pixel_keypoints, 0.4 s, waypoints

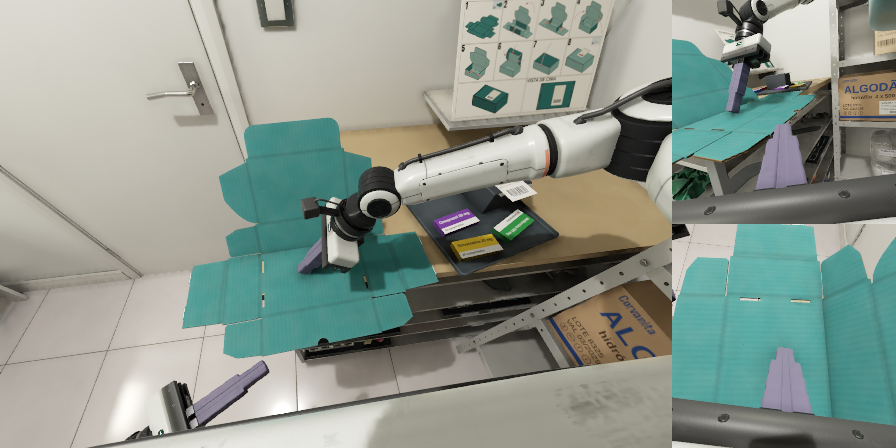R -67 94 552, -51 55 67, -5 -79 61, 0. L -133 257 447, 81 -46 36, 59 64 -50, 0. Base. Head -8 52. Camera 1352, 0 -62 -79

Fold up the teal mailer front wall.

R496527517468573514469561514 L376787555443726546436706551 B500500500 E499500
